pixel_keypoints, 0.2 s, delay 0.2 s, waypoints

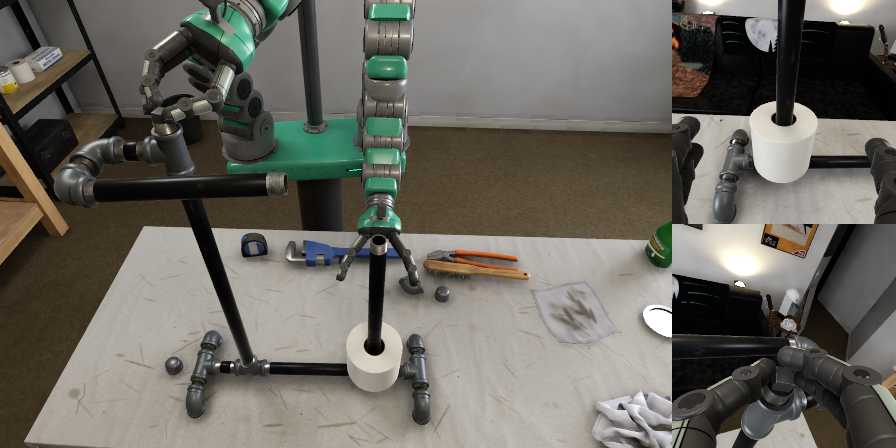R -206 -142 518, -51 80 -31, -85 -53 3, 7, tips 0 -15 145, 12 3 143, -12 15 148. L 85 106 895, -7 91 -40, -99 -4 10, 126, tips 0 75 146, 12 -74 147, -12 -74 147. Camera 925, -4 -72 -70

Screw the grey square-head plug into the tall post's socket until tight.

R377220513343335505312312499t500493500i500514502m500507498 L542496501t500500500i500501500m500500500
